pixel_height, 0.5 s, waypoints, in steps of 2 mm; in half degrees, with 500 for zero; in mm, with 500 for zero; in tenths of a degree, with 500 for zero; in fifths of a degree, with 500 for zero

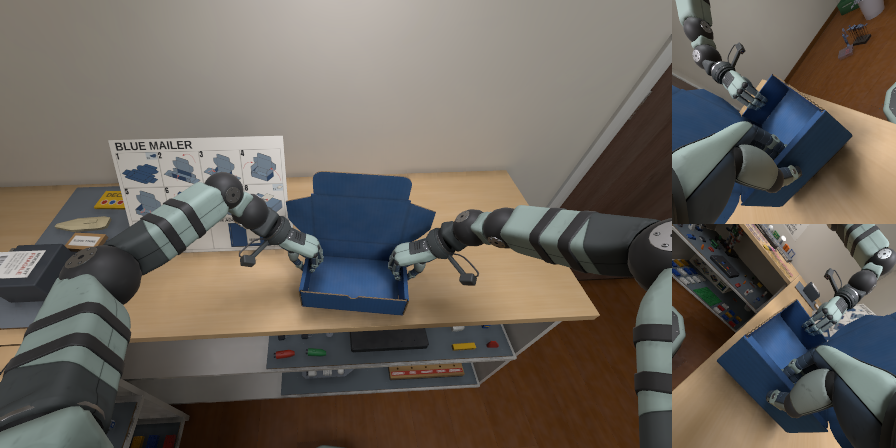R 153 617 381, -5 100 0, -99 -5 12, 5, tips 12 29 104, 17 46 105, 4 46 106, -11 47 102. L -68 617 405, 5 100 -1, -100 5 6, 5, tips 12 -29 104, 18 -47 105, 3 -47 106, -10 -48 102. Base. Head 6 49. Camera 1512, 0 75 66, 100 0 0

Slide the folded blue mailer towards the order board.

R401275447500500500495t502514496i500494498m500493496r501497499 L306266448500500500495t501486495i499508497m500505498r500503499 B494643432
